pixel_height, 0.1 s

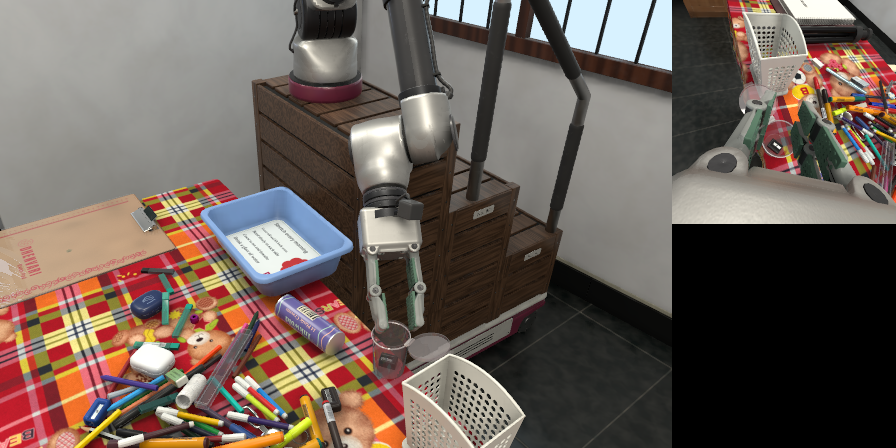R 84 504 558, 8 63 -77, -100 2 -8, 32. Camera 612, 0 54 84, 100 0 0

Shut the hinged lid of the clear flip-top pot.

R405316114518487498522
